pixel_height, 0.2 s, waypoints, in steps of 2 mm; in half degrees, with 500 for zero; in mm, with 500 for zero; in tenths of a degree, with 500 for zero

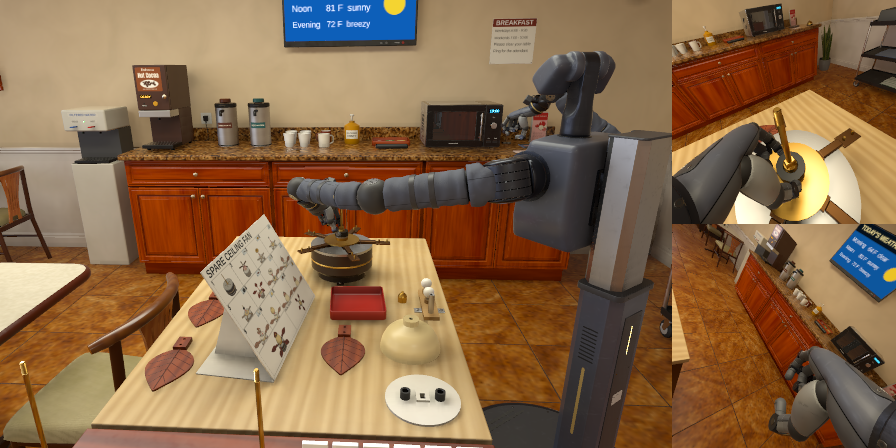R 673 263 1799, -9 99 15, -53 -17 83, 16, tips 18 25 107, 17 69 108, 7 44 74, -10 40 66, -22 39 60. L 5 524 1489, 44 89 -13, -28 0 -96, 24, tips 18 -20 124, 14 -73 125, 7 -44 63, -10 -42 56, -22 -41 51. Base. Camera 1437, 0 32 95, 100 1 0

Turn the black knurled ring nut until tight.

R511137587500500500501t500499499i501500500m500500500r500500500l500500500 L339230457500506500485t494479495i504521495m500499499r500499499l501501501
